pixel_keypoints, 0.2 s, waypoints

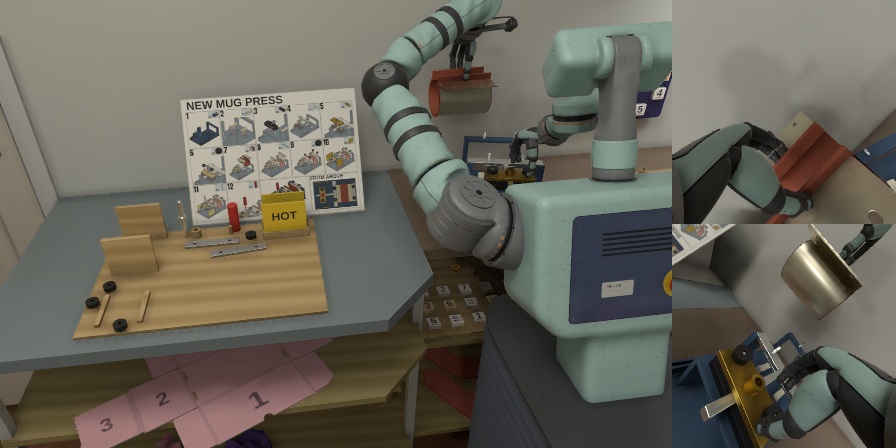R 421 -135 1198, 0 76 65, -25 -63 73, 44, tips 12 8 105, 17 64 105, 3 65 105. L 298 -361 1253, 3 84 55, 12 54 -83, 46, tips 13 -8 104, 18 -66 105, 3 -66 105. Base. Camera 688, -3 -84 -54

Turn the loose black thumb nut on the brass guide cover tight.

R687331516681411518669391512t503508500i500500500m500501500 L629193501627276506620267496t500482498i500511499m500507498 B500500500
